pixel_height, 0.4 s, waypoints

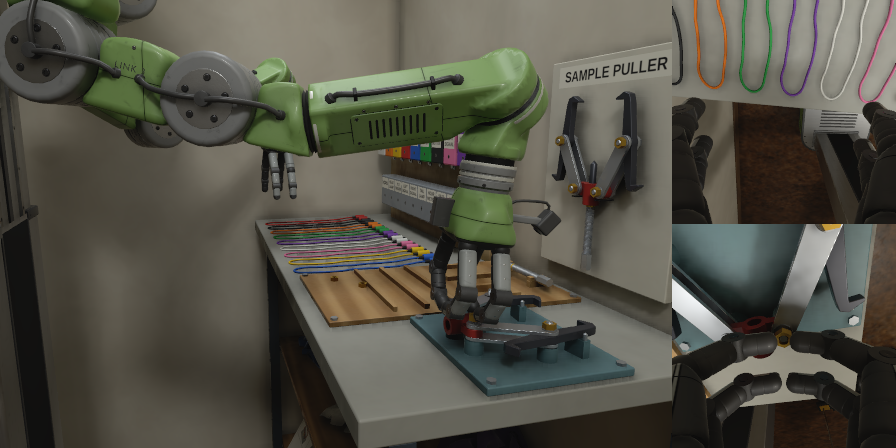R 140 214 557, -15 99 -2, 9 0 -100, 8, tips 18 -12 130, 18 12 130, -18 9 128, -18 -10 129. L -137 140 1200, 0 100 0, 31 0 -95, 126, tips 18 74 147, 18 -74 147, -18 -74 147, -18 74 147. Base. Camera 259, 0 18 98, 100 1 0

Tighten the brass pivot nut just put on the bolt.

R461313044500612500492t500506498i500491496m500495498r500506498 L277189119 B500500500
